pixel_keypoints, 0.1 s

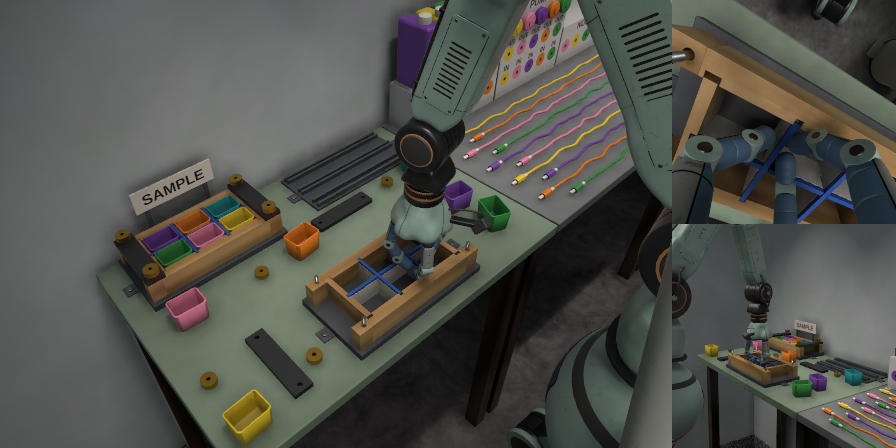R 134 67 902, 3 73 68, -76 46 -45, 12, tips 0 -17 146, 9 7 143, -12 8 144. Base. Camera 1496, -5 -74 -67

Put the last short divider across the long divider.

R585476497591546502568569492t500500500i520505506m488503504
